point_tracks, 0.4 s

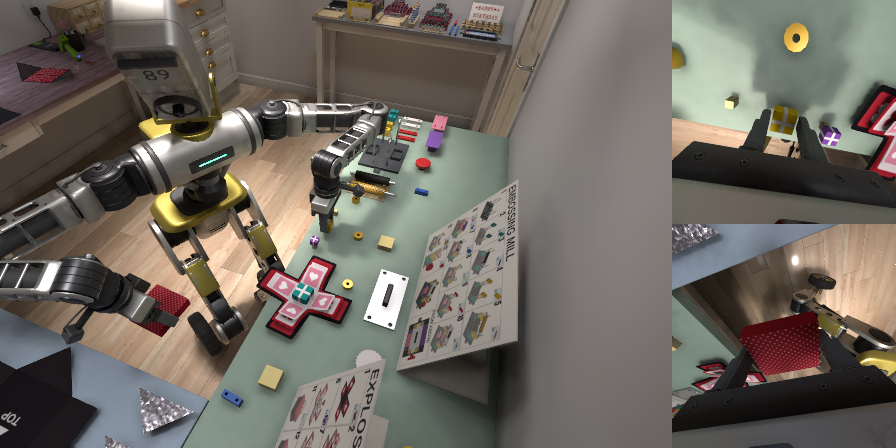R -380 184 736, 10 46 88, -91 -32 27, 86. L -27 -3 1017, -2 69 72, -34 68 -65, 37. Base. Camera 774, 2 -69 -72
0: (115.7, 295.2, 0.630)
1: (173.1, 321.0, 0.722)
2: (134.0, 301.5, 0.751)
10: (325.9, 190.6, 0.930)
11: (322.2, 228.7, 0.998)
12: (329.2, 215.5, 1.036)
base: (0.000, 0.000, 0.000)

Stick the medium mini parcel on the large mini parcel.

0: (115.7, 295.2, 0.630)
1: (172.6, 320.8, 0.722)
2: (134.4, 301.7, 0.750)
10: (325.8, 190.6, 0.930)
11: (322.6, 228.1, 1.000)
12: (328.9, 216.1, 1.034)
